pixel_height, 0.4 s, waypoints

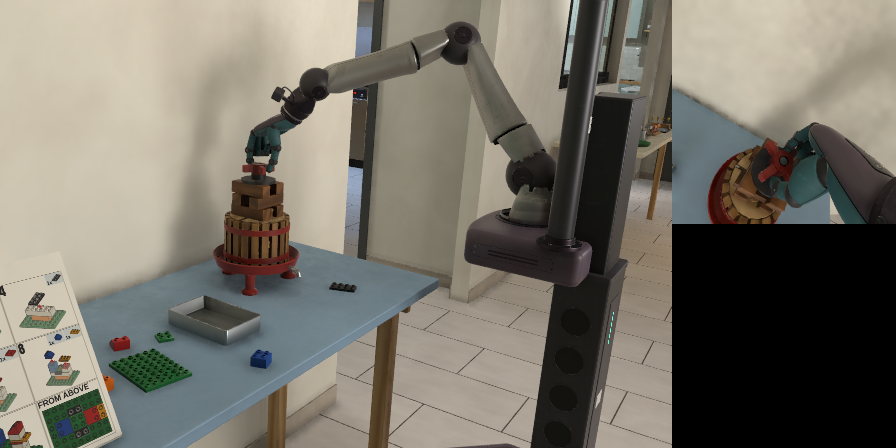R -162 325 1647, -9 98 -15, -84 1 55, 20, tips 16 25 124, 16 76 125, 6 43 71, -10 40 63, -21 39 57. Base. Camera 620, 1 27 96, 100 -5 0

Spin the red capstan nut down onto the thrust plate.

R260165296500500500509t499491501i499502500m500500503r500500503l500500503
